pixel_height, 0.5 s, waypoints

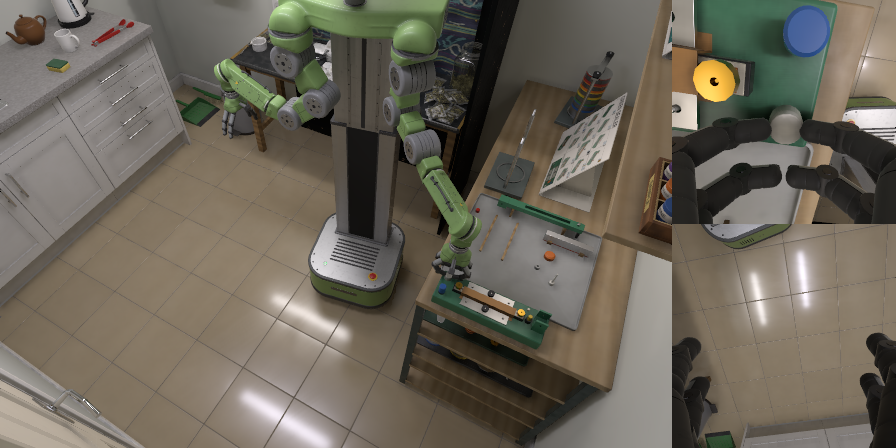R -447 1197 1485, 0 100 0, -61 0 -79, 126, tips 18 -74 147, 18 74 147, -18 74 147, -18 -74 147. L 339 1282 788, 0 100 0, -92 0 38, 19, tips 18 18 131, 18 -17 131, -18 -9 127, -18 9 127. Base. Camera 1341, -3 79 62, 100 4 0

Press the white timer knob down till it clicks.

R240124143500500500500r500500500 L450271060500500500503t500502500i500498501m500495501r500505502 B500500500
